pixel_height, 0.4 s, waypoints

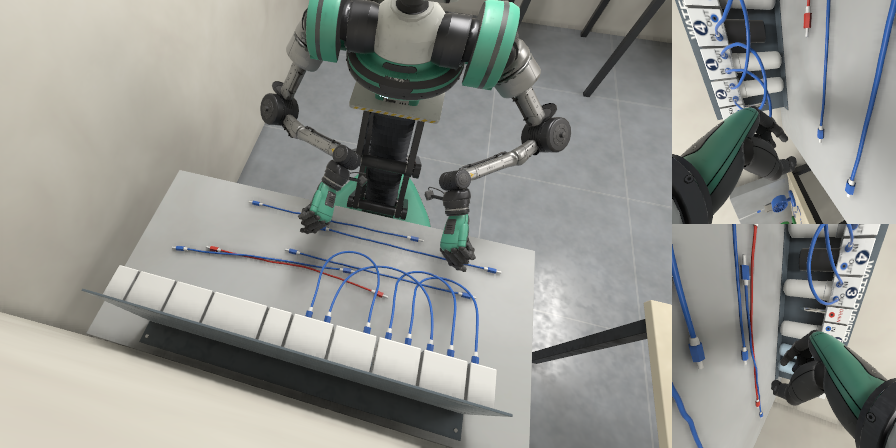R -115 904 467, -77 63 -11, 15 2 -99, 15, tips 15 26 124, 15 68 125, 6 44 74, -10 40 66, -21 39 59. L 328 907 346, 61 63 -49, 64 -3 76, 15, tips 15 -26 125, 15 -68 126, 6 -43 74, -10 -40 66, -21 -39 60. Base. Camera 1022, -2 89 45, 100 2 0

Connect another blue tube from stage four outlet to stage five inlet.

R297235074501536504499t500500500i500499500m500500500r500500500l500500499 L469277073499464496499t500500500i500500500m500500500r500500500l500500500 B500500500
